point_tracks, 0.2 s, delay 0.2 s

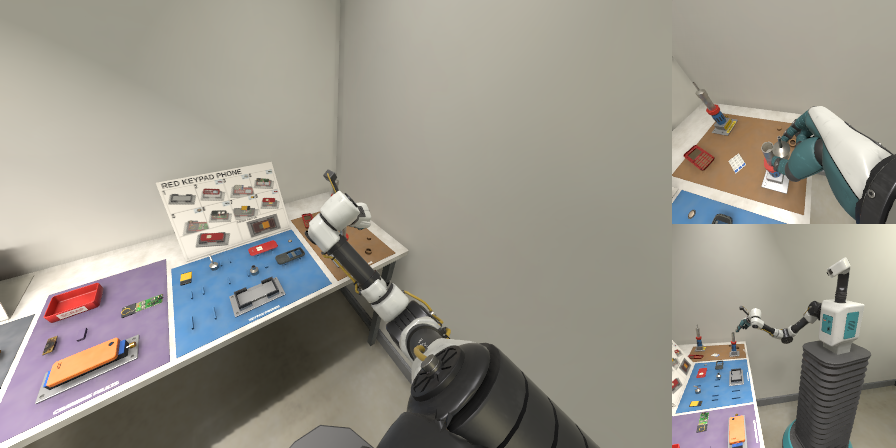R 37 -15 747, -31 29 90, 89 -25 39, 13, tips 15 27 124, 15 64 125, 7 45 63, -10 43 56, -22 42 51. Base. Head -43 35. Camera 638, 2 -80 -59
0: (361.7, 205.2, 0.638)
1: (342.0, 219.7, 0.741)
2: (350.6, 217.3, 0.753)
3: (0.015, 0.027, 0.124)
4: (0.015, 0.064, 0.125)
5: (0.007, 0.045, 0.063)
6: (-0.010, 0.043, 0.056)
7: (-0.022, 0.042, 0.051)
base: (0.000, 0.000, 0.000)
head: (-0.758, 0.605)

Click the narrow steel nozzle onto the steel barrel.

0: (362.9, 204.9, 0.640)
1: (345.3, 218.7, 0.745)
2: (350.6, 217.4, 0.753)
3: (0.016, 0.046, 0.118)
4: (0.018, 0.045, 0.119)
5: (0.006, 0.045, 0.063)
